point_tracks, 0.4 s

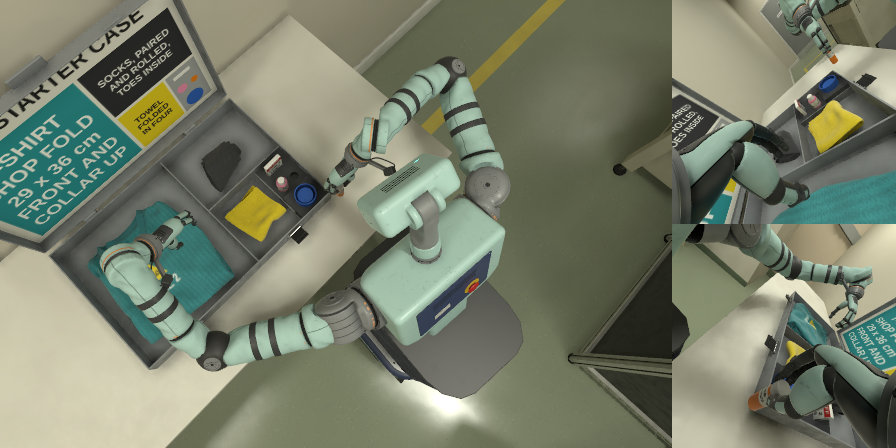R 12 -98 1144, 1 24 97, -86 49 -12, 16, tips 13 27 104, 18 54 105, 4 56 105. L -370 23 1080, 6 11 99, -44 90 -7, 47, tips 12 -10 104, 18 -69 105, 3 -70 105. Base. Camera 1220, 0 -25 -97
0: (339.7, 168.7, 1.028)
1: (345.4, 182.2, 1.146)
2: (333.7, 188.7, 1.142)
3: (0.013, 0.027, 0.104)
4: (0.018, 0.054, 0.105)
5: (0.004, 0.056, 0.105)
10: (162.7, 227.5, 0.961)
11: (178.5, 244.7, 1.077)
12: (191.2, 220.2, 1.082)
13: (0.012, -0.010, 0.104)
14: (0.018, -0.069, 0.105)
15: (0.003, -0.070, 0.105)
base: (0.000, 0.000, 0.000)

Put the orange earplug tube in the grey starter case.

0: (318.3, 157.2, 1.029)
1: (323.9, 173.9, 1.146)
2: (316.2, 176.0, 1.145)
3: (0.014, 0.039, 0.100)
4: (0.018, 0.047, 0.103)
5: (0.004, 0.051, 0.104)
10: (162.6, 227.6, 0.961)
11: (178.4, 244.7, 1.078)
12: (191.1, 220.2, 1.082)
